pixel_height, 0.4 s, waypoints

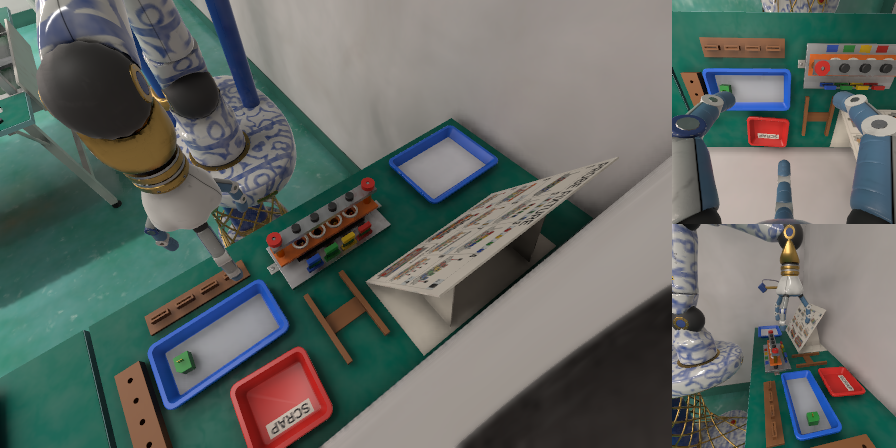R -205 400 229, 0 100 0, 100 0 9, 120, tips 0 -68 147, 59 34 147, -59 34 147. Base. Camera 678, -5 85 53, 100 5 0

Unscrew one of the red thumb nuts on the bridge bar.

R225233264501574501473t500510500i485492500m515492500 B500500500
